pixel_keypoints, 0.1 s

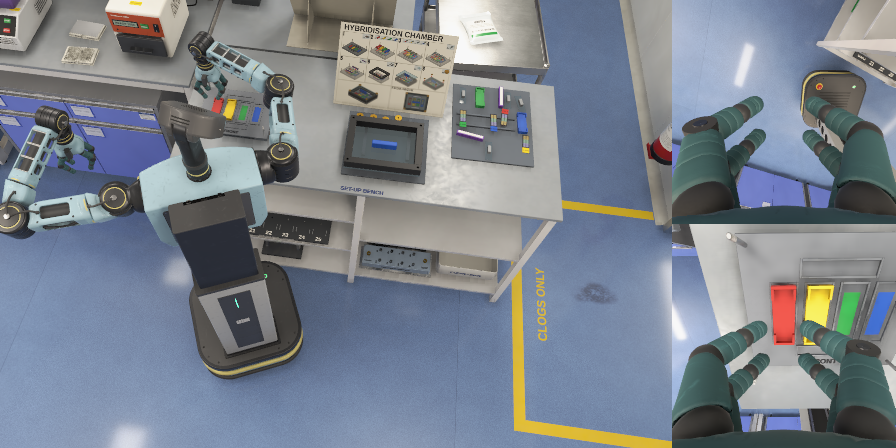R -443 -474 2016, -3 49 87, 99 13 -4, 29, tips 19 -23 131, 19 22 131, -19 22 131, -19 -23 131. L -816 -193 1793, -3 48 87, 96 -24 16, 38, tips 19 27 131, 19 -27 131, -19 -27 131, -19 27 131. Base. Camera 1660, 3 -48 -88

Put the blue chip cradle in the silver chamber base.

R371266500t500500500i500500500m500500500r500500499 L231375500253407500238412501i500499500m500499500r500500500 B498496501
